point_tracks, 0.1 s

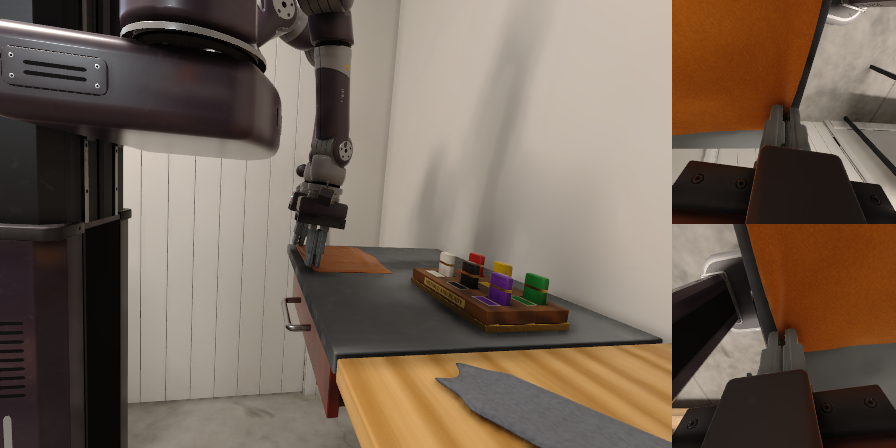R -48 73 684, -18 98 8, 95 16 26, 5. L -99 44 894, -29 96 7, -93 -26 -28, 5. Base. Camera 978, 7 -99 -12
0: (322.2, 200.5, 0.674)
1: (305.4, 258.1, 0.681)
2: (317.4, 259.7, 0.687)
10: (310.2, 195.9, 0.886)
11: (292.8, 238.3, 0.890)
12: (301.9, 240.7, 0.897)
base: (0.000, 0.000, 0.000)

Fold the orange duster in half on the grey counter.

0: (322.1, 200.5, 0.674)
1: (300.6, 257.5, 0.678)
2: (321.9, 260.3, 0.690)
10: (310.3, 195.9, 0.885)
11: (289.5, 237.5, 0.887)
12: (305.3, 241.6, 0.899)
